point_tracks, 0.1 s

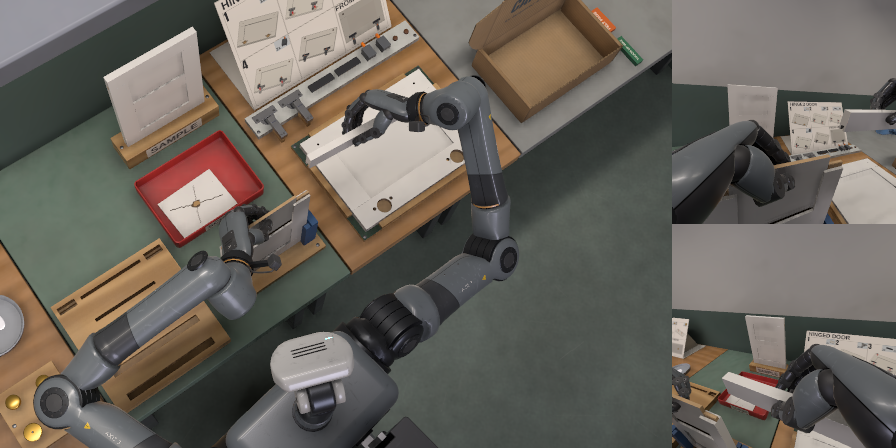R 35 -177 1743, -57 59 57, -61 -77 19, 9, tips 17 32 124, 24 58 124, 6 56 123, -13 56 120. L -141 -9 1745, 47 -20 86, 55 83 -11, 0, tips 17 -37 123, 24 -54 125, 6 -53 124, -13 -50 120. Base. Camera 1929, 8 -34 -94
0: (389.9, 91.1, 1.675)
1: (357.1, 137.9, 1.741)
2: (348.2, 126.9, 1.746)
3: (0.017, 0.032, 0.124)
4: (0.024, 0.058, 0.124)
5: (0.006, 0.056, 0.123)
6: (-0.013, 0.056, 0.120)
10: (228.2, 231.1, 1.642)
11: (265.9, 222.7, 1.744)
12: (260.4, 214.3, 1.746)
13: (0.017, -0.037, 0.123)
14: (0.024, -0.054, 0.125)
15: (0.006, -0.053, 0.124)
16: (-0.013, -0.050, 0.120)
base: (0.000, 0.000, 0.000)

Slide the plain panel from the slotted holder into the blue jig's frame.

0: (390.0, 91.0, 1.675)
1: (355.9, 136.2, 1.741)
2: (349.6, 128.5, 1.745)
3: (0.021, 0.067, 0.108)
4: (0.023, 0.038, 0.114)
5: (0.006, 0.042, 0.115)
6: (-0.013, 0.053, 0.119)
10: (228.5, 233.3, 1.654)
11: (265.9, 224.9, 1.756)
12: (260.4, 216.5, 1.759)
13: (0.021, -0.068, 0.108)
14: (0.022, -0.032, 0.114)
15: (0.006, -0.047, 0.122)
16: (-0.012, -0.044, 0.117)
